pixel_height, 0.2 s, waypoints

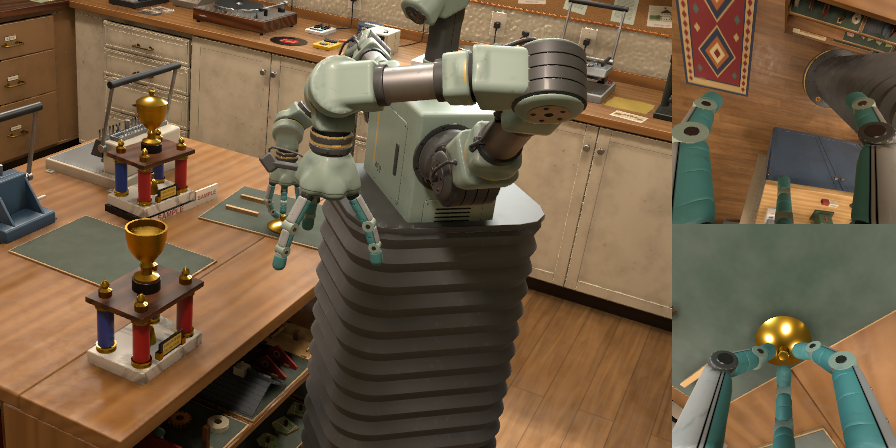R -55 960 2162, 0 100 -1, 4 -1 -100, 23, tips 0 -19 147, 17 10 147, -17 9 147. L 30 563 1159, 0 100 0, -27 0 96, 142, tips 0 82 147, 71 -41 147, -71 -41 147. Base. Camera 1019, 4 41 91, 100 -9 0

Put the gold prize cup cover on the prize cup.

R282215047500500500477t500509500i492496500m508496500 L321245456500500500500 B500500500
